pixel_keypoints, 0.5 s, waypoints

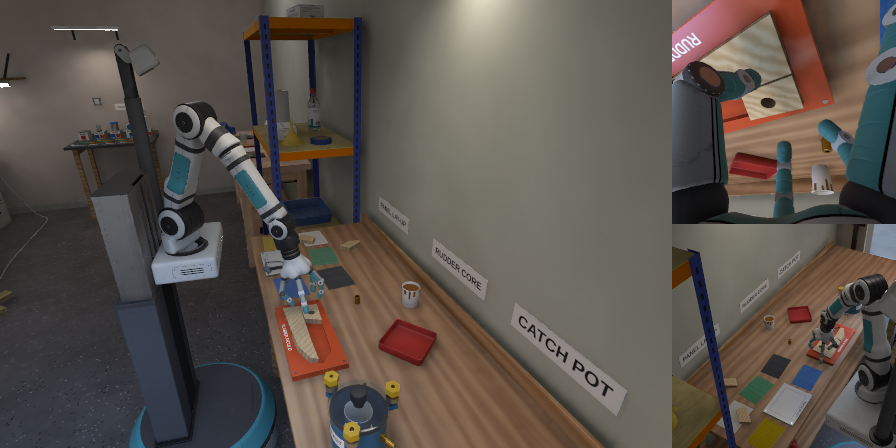R -102 239 1218, 25 92 31, 87 -36 35, 78, tips 0 -47 147, 112 -36 130, 27 38 147, -27 38 147, -112 -36 129. Base. Camera 780, -1 -92 -40

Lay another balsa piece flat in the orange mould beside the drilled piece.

R456521638459571639478547649t500499500i501500499m500500500r499500500l500500500 B500500500
